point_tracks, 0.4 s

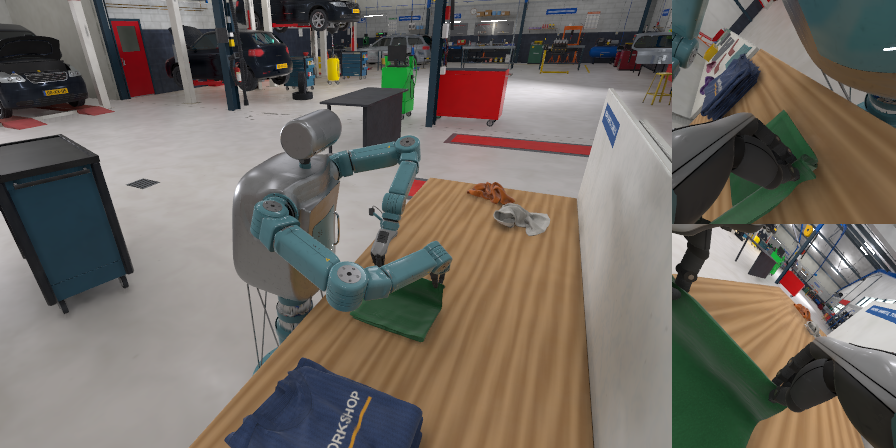R 326 187 1213, 11 81 58, 46 -56 69, 2, tips 16 36 125, 22 52 126, 5 53 125. L 153 145 1303, 11 80 58, 46 -56 69, 1, tips 14 -33 125, 21 -49 125, 5 -50 125. Base. Camera 1623, -3 -89 -45
0: (437.8, 252.4, 1.144)
1: (435.0, 283.1, 1.206)
2: (436.9, 278.5, 1.221)
3: (0.016, 0.036, 0.125)
4: (0.022, 0.052, 0.126)
5: (0.005, 0.053, 0.125)
10: (377.8, 237.8, 1.233)
11: (380.4, 262.9, 1.310)
12: (378.1, 266.8, 1.296)
13: (0.014, -0.033, 0.125)
14: (0.021, -0.049, 0.125)
15: (0.005, -0.050, 0.125)
base: (0.000, 0.000, 0.000)

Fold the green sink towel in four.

0: (434.8, 254.2, 1.105)
1: (432.4, 283.9, 1.174)
2: (434.2, 279.4, 1.187)
3: (0.020, 0.076, 0.104)
4: (0.018, 0.025, 0.111)
5: (0.005, 0.039, 0.118)
10: (373.0, 240.4, 1.191)
11: (376.8, 264.1, 1.274)
12: (374.6, 268.2, 1.262)
13: (0.020, -0.076, 0.104)
14: (0.018, -0.024, 0.111)
15: (0.005, -0.036, 0.117)
